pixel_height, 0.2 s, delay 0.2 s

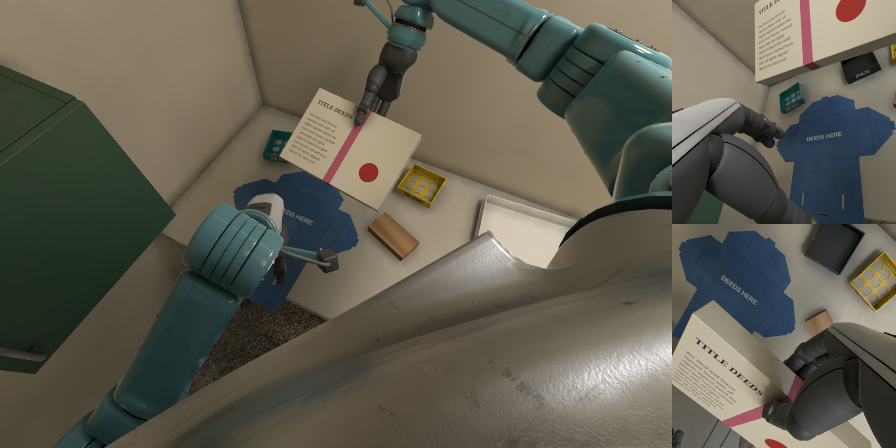R 44 407 445, -51 38 -77, 21 93 31, 18, tips 15 35 123, 21 68 124, 5 68 125. L -93 462 231, 0 100 0, 15 0 -99, 96, tips 15 12 123, 21 -106 124, 4 -106 125. Base. Head -29 60. Camera 798, 0 87 50, 100 0 0

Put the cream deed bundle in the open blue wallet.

R360121392499500500485t501529486i499481494m500486495 L277242336500500500500 B511504507
